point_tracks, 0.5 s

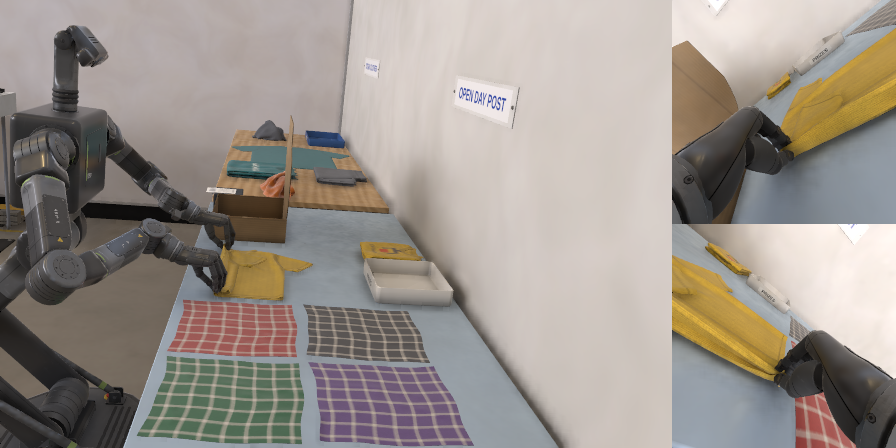R -319 165 1656, 33 89 31, 94 -35 -1, 0, tips 15 37 124, 21 51 126, 3 50 125, -12 47 122, -28 49 109. L -349 71 1973, 33 89 30, -94 35 0, 0, tips 15 -37 124, 22 -50 125, 5 -50 126, -12 -47 122, -27 -49 109. Base. Camera 674, 10 -96 -28
0: (198.2, 245.0, 1.619)
1: (212.7, 285.7, 1.656)
2: (219.6, 283.1, 1.655)
3: (0.015, 0.037, 0.124)
4: (0.021, 0.051, 0.126)
5: (0.003, 0.050, 0.125)
6: (-0.012, 0.047, 0.122)
7: (-0.028, 0.049, 0.109)
10: (211.3, 211.4, 1.938)
11: (223.0, 246.2, 1.973)
12: (228.9, 244.0, 1.973)
13: (0.015, -0.037, 0.124)
14: (0.022, -0.050, 0.125)
15: (0.005, -0.050, 0.126)
16: (-0.012, -0.047, 0.122)
17: (-0.027, -0.049, 0.109)
base: (0.000, 0.000, 0.000)

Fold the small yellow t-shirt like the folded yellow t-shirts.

0: (192.5, 244.5, 1.617)
1: (204.6, 286.0, 1.653)
2: (211.8, 283.8, 1.653)
3: (0.021, 0.077, 0.102)
4: (0.019, 0.027, 0.114)
5: (0.005, 0.038, 0.119)
7: (-0.028, 0.050, 0.109)
10: (206.3, 210.8, 1.936)
11: (216.1, 246.2, 1.971)
12: (222.1, 244.3, 1.971)
13: (0.021, -0.076, 0.102)
14: (0.018, -0.026, 0.113)
15: (0.005, -0.037, 0.119)
